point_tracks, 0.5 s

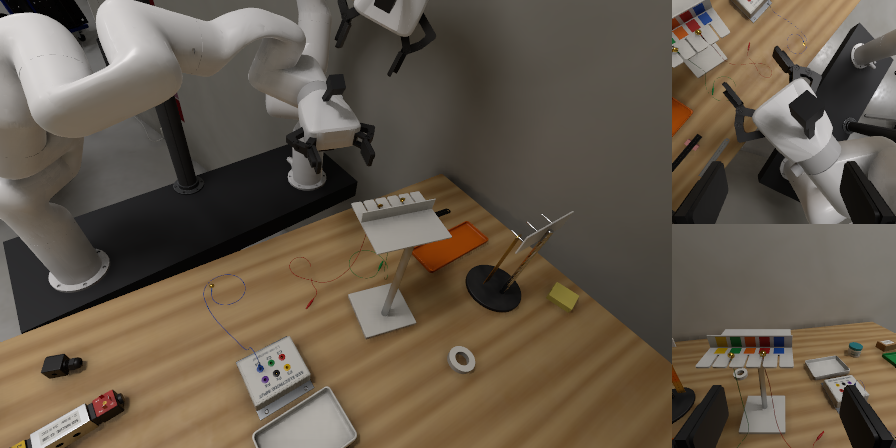R 13 -112 609, 31 80 -52, -94 18 -28, 89. L 52 -282 579, -42 75 51, -89 -46 -5, 89. Camera 634, 9 -68 -73
0: (322.5, 114.9, 0.671)
1: (370.9, 154.7, 0.624)
2: (312.7, 162.8, 0.594)
10: (403.8, -27.5, 0.517)
11: (337.1, 37.3, 0.576)
12: (395.0, 69.2, 0.582)

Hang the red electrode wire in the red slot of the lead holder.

done
